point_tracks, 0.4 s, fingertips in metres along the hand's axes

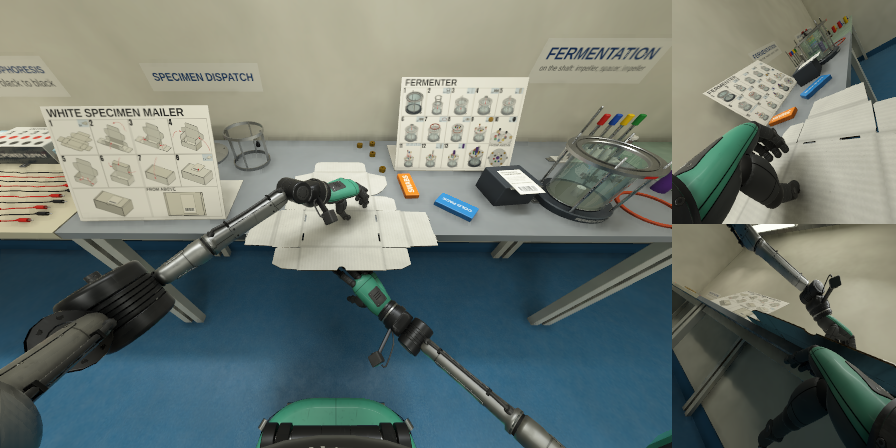R 19 166 631, -57 -3 82, -39 -87 -31, 96, tips 15 -12 123, 21 104 125, 4 106 126, -13 107 122, -28 101 104. L 56 -41 650, 31 47 82, -76 65 -8, 43, tips 15 -18 124, 21 -76 125, 4 -76 125, -12 -77 122, -28 -78 109. Base. Head 0 40. Camera 1297, 0 -68 -73
0: (371.4, 294.6, 0.532)
1: (349.4, 297.7, 0.649)
2: (333.5, 265.3, 0.613)
3 thumb: (0.015, -0.012, 0.123)
4 index: (0.021, 0.104, 0.125)
5 middle: (0.004, 0.106, 0.126)
6 ring: (-0.013, 0.107, 0.122)
7 little: (-0.028, 0.101, 0.104)
10: (342.5, 183.5, 0.551)
11: (346.2, 216.0, 0.647)
12: (362.5, 202.0, 0.652)
13 thumb: (0.015, -0.018, 0.124)
14 index: (0.021, -0.076, 0.125)
15 middle: (0.004, -0.076, 0.125)
16 ring: (-0.012, -0.077, 0.122)
17 little: (-0.028, -0.078, 0.109)
base: (0.000, 0.000, 0.000)
head: (0.000, 0.698)

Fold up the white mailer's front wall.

0: (371.5, 294.6, 0.532)
1: (349.4, 297.7, 0.649)
2: (333.6, 265.2, 0.613)
3 thumb: (0.016, -0.012, 0.124)
4 index: (0.021, 0.106, 0.125)
7 little: (-0.028, 0.104, 0.102)
10: (342.5, 188.0, 0.560)
11: (345.8, 219.6, 0.657)
12: (362.4, 205.3, 0.662)
13 thumb: (0.015, -0.016, 0.124)
